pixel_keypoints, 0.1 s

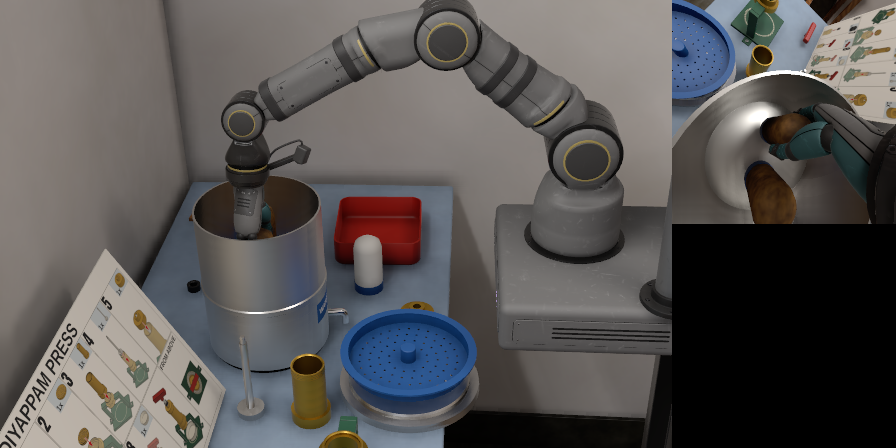R -111 29 1557, 23 50 84, -33 85 -41, 51, tips 15 34 105, 17 99 100, 2 97 105. Base. Camera 1780, -5 -85 -53

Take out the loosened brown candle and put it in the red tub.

R418467498418502500423548502t501521491i500489505m501486503 B500500500
